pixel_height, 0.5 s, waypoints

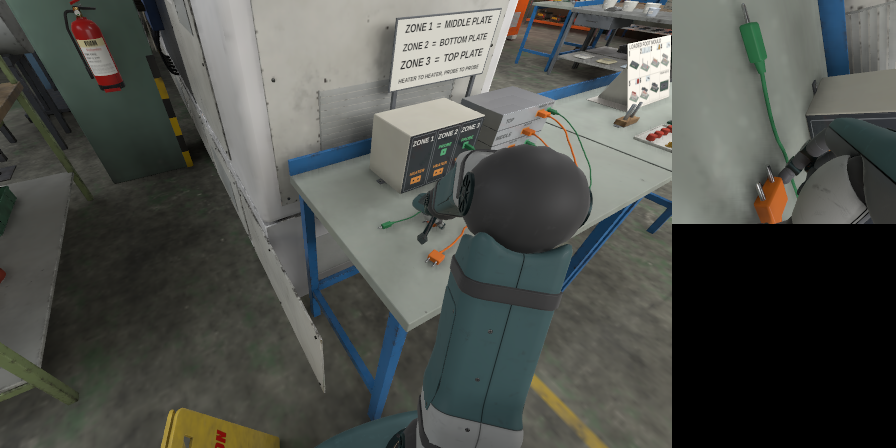R 277 561 642, 53 81 25, -44 1 90, 28, tips 15 17 124, 15 76 125, 6 43 74. Base. Head -15 42. Camera 575, 0 67 74, 100 0 0

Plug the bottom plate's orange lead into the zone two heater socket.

R433219013500500500493t500505500i500495500m500500500 B500500500 E501499
